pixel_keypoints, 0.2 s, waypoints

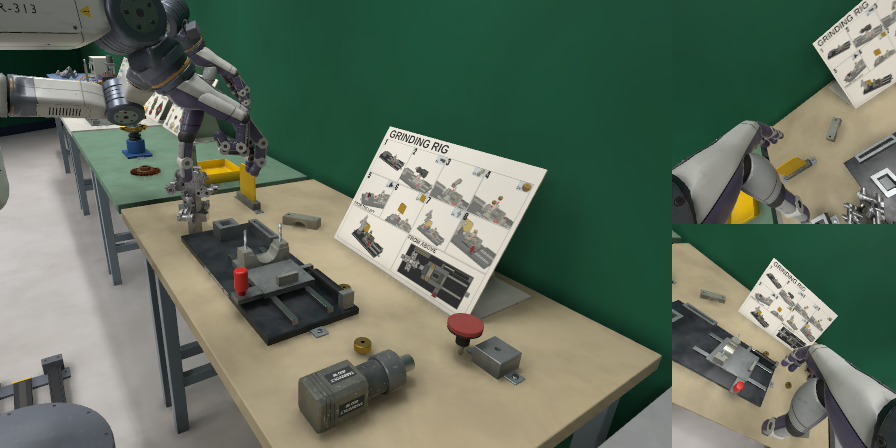R -168 -80 669, -4 92 38, 85 -17 50, 82, tips 15 -1 124, 24 96 125, 6 95 125, -10 40 66, -22 39 60. L -268 -277 1094, -4 92 38, -83 19 -53, 96, tips 15 12 123, 21 -106 124, 4 -106 125, -13 -107 122, -28 -104 102. Base. Camera 466, 4 -92 -38

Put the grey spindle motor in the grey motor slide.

R390309487361441499427433477t500507501i499495500m500496500r500500500l500500500 L384245500
